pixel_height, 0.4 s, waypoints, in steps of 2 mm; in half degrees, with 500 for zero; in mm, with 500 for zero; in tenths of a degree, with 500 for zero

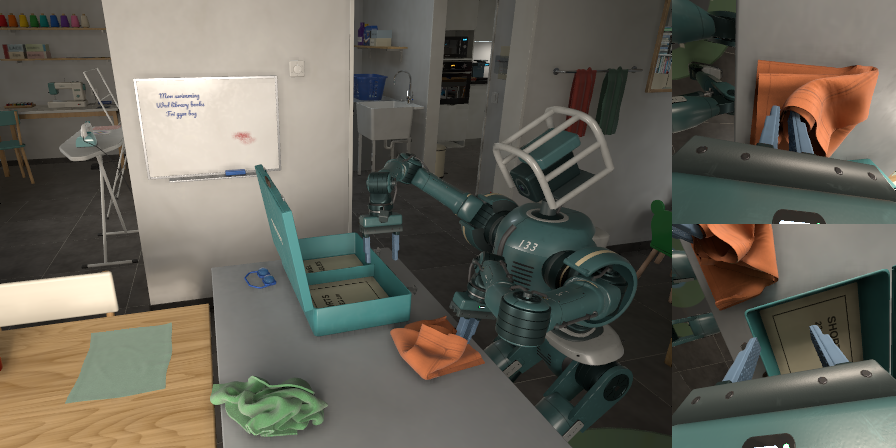R 127 575 1227, 3 98 -17, -97 -1 -24, 70. L 326 722 1049, -24 97 -3, -94 -24 -25, 14. Base. Camera 1550, 0 36 93, 100 0 0

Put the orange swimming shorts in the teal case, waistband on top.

L469332419504500487510
